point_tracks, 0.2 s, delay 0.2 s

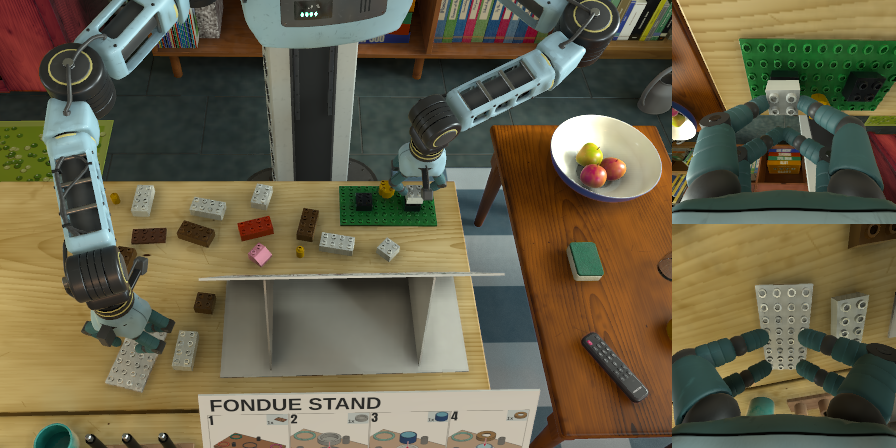R -332 190 1018, -4 56 83, 97 22 -11, 24, tips 19 -21 109, 19 20 109, -19 20 109, -19 -21 109. L 152 -82 1201, -3 38 93, -100 0 -4, 24, tips 19 19 130, 19 -21 131, -19 -6 125, -19 4 125. Base. Camera 1001, 4 -56 -83
0: (115.9, 305.7, 0.919)
1: (122.1, 334.7, 1.021)
2: (147.2, 341.2, 1.016)
3: (0.019, -0.021, 0.109)
4: (0.019, 0.020, 0.109)
5: (-0.019, 0.020, 0.109)
6: (-0.019, -0.021, 0.109)
10: (423.3, 151.1, 1.090)
11: (401.7, 180.9, 1.200)
12: (424.3, 181.0, 1.201)
13: (0.019, 0.019, 0.130)
14: (0.019, -0.021, 0.131)
15: (-0.019, -0.006, 0.125)
16: (-0.019, 0.004, 0.125)
base: (0.000, 0.000, 0.000)

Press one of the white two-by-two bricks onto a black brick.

0: (115.9, 305.8, 0.919)
1: (122.0, 334.7, 1.021)
2: (147.2, 341.3, 1.016)
10: (421.7, 153.7, 1.096)
11: (404.5, 183.1, 1.207)
12: (419.5, 183.1, 1.208)
13: (0.019, -0.011, 0.114)
14: (0.019, 0.025, 0.101)
15: (-0.019, 0.021, 0.106)
16: (-0.019, -0.021, 0.106)
